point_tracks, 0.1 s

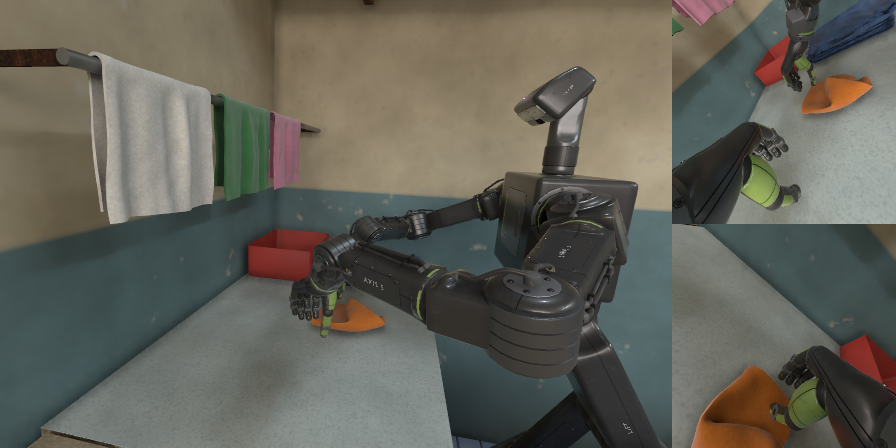R -18 205 979, -2 98 20, -98 -6 17, 34, tips 15 23 124, 21 71 125, 4 72 125, -12 72 122, -27 74 109. L -37 210 716, -7 96 29, 39 29 -87, 49, tips 14 -15 125, 21 -79 125, 4 -79 125, -13 -80 121, -28 -82 109. Base. Camera 487, 4 -98 -21
0: (329.7, 253.4, 0.955)
1: (338.0, 293.5, 0.975)
2: (320.0, 291.8, 0.984)
3: (0.015, 0.023, 0.124)
4: (0.021, 0.071, 0.125)
5: (0.004, 0.072, 0.125)
6: (-0.012, 0.072, 0.122)
7: (-0.027, 0.074, 0.109)
10: (320.6, 269.8, 0.681)
11: (323.4, 330.2, 0.686)
12: (312.2, 312.5, 0.746)
13: (0.014, -0.015, 0.125)
14: (0.021, -0.079, 0.125)
15: (0.004, -0.079, 0.125)
16: (-0.013, -0.080, 0.121)
17: (-0.028, -0.082, 0.109)
base: (0.000, 0.000, 0.000)

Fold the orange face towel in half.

0: (329.6, 256.2, 0.959)
1: (337.4, 296.6, 0.976)
2: (320.1, 293.7, 0.992)
3: (0.015, 0.023, 0.125)
4: (0.021, 0.072, 0.126)
5: (0.004, 0.071, 0.126)
10: (320.6, 269.8, 0.681)
11: (323.4, 330.2, 0.685)
12: (312.2, 312.5, 0.746)
13: (0.015, -0.015, 0.125)
15: (0.004, -0.080, 0.125)
17: (-0.027, -0.081, 0.109)
